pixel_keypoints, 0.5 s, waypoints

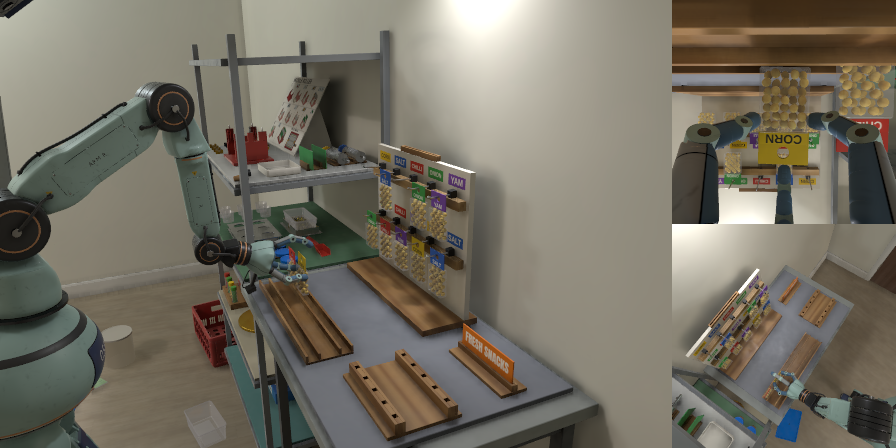R -93 111 1352, 88 22 42, -15 -71 69, 74, tips 0 -38 147, 32 19 146, -51 30 147. Base. Camera 636, -4 -95 -31

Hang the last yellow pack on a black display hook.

R400440467445473471444443465t500505499i495494498m500500500
